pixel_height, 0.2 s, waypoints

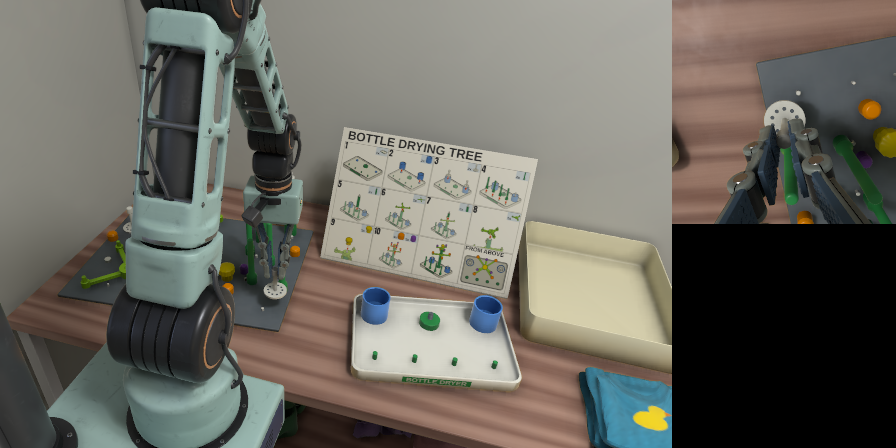R -83 639 771, 0 100 0, -100 0 8, 12. Base. Camera 747, 3 57 82, 100 -5 0

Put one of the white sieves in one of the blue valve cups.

R296268123499509500488 B500500500
